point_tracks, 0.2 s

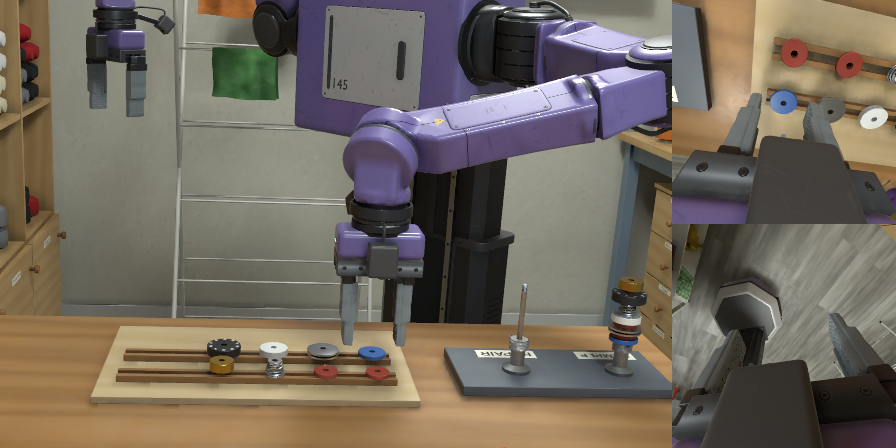R -359 -193 1488, -5 97 25, -73 -20 65, 94. L 42 123 1038, -5 97 25, -100 -3 -9, 48. Base. Camera 420, 5 -97 -25
0: (114.3, 29.6, 1.459)
1: (135.6, 108.9, 1.452)
2: (95.2, 100.4, 1.525)
10: (378.4, 229.2, 1.008)
11: (342.0, 330.3, 1.035)
12: (401.6, 331.5, 1.041)
base: (0.000, 0.000, 0.000)

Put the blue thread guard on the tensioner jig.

0: (114.4, 29.5, 1.459)
1: (135.7, 108.8, 1.452)
2: (95.3, 100.4, 1.525)
10: (378.5, 242.3, 1.012)
11: (342.1, 342.7, 1.039)
12: (401.4, 343.9, 1.045)
